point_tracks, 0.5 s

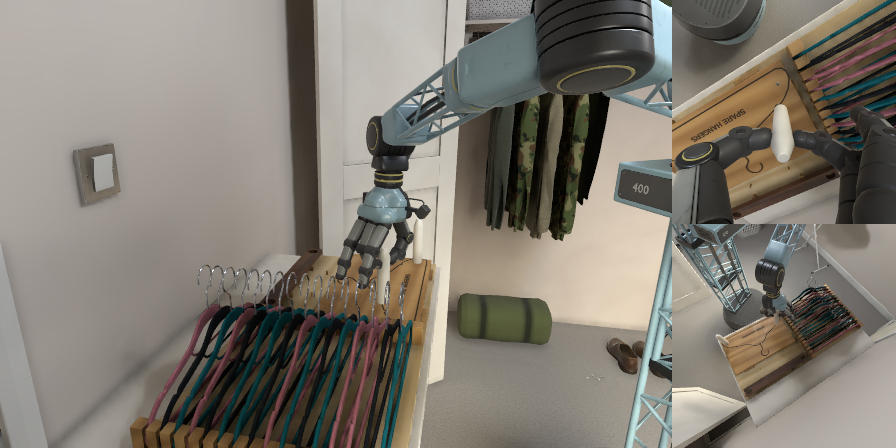R 103 89 1042, -3 96 27, -73 16 -67, 21, tips 0 -25 157, 30 94 176, 0 19 160, -30 98 175. Base. Camera 541, -1 -96 -30
0: (385.6, 210.6, 1.010)
1: (388.4, 262.1, 1.055)
2: (376.0, 266.2, 1.028)
3: (0.000, -0.025, 0.157)
4: (0.030, 0.094, 0.176)
5: (0.000, 0.019, 0.160)
6: (-0.030, 0.098, 0.175)
base: (0.000, 0.000, 0.000)

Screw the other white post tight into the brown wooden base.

0: (404.4, 215.4, 0.982)
1: (403.7, 268.5, 1.025)
2: (400.4, 272.5, 1.002)
3: (0.000, -0.017, 0.154)
4: (0.030, 0.095, 0.176)
5: (0.000, 0.005, 0.154)
6: (-0.030, 0.098, 0.176)
